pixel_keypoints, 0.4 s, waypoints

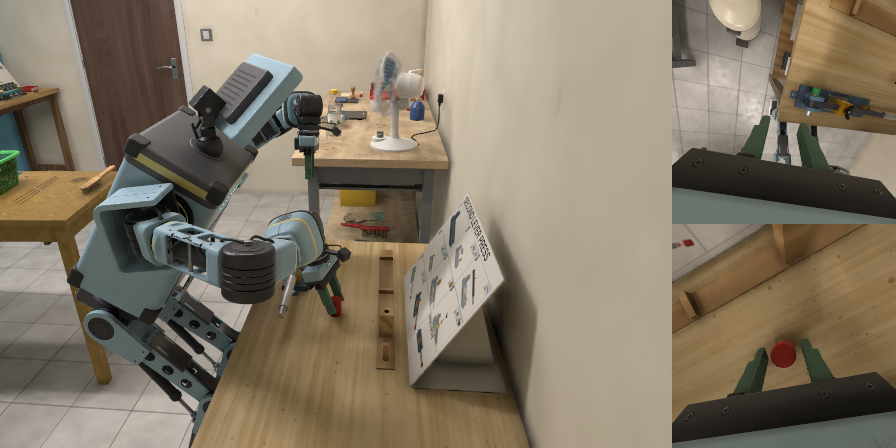R -3 196 1218, 33 90 29, -34 40 -85, 47. L -83 -157 1547, -1 97 25, -9 25 -96, 39. Base. Camera 732, -1 -90 -43

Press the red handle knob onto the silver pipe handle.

R482553500500610491495622509 L473367500472427500474422500 B499500500
